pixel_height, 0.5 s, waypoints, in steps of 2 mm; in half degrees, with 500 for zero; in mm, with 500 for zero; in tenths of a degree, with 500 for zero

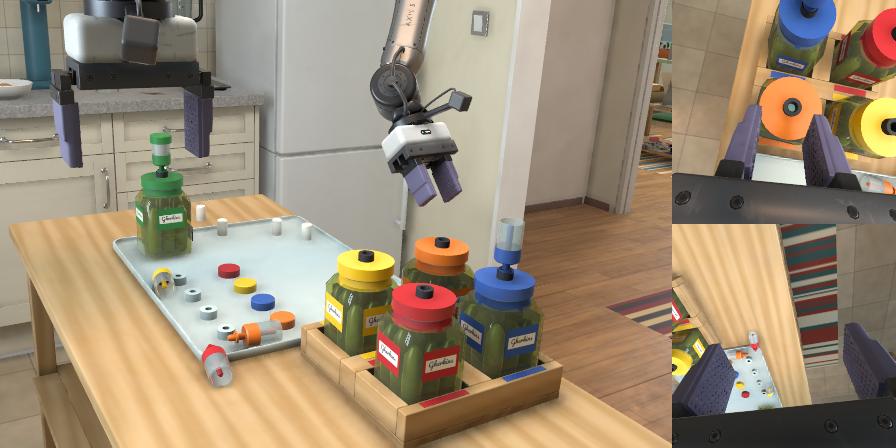R -162 139 607, 0 100 0, -87 0 -49, 94. L 162 294 1044, 36 74 -56, -84 0 -54, 38. Base. Camera 1330, 1 32 95, 100 -4 0

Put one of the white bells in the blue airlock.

R136143595 L370196485530490521500
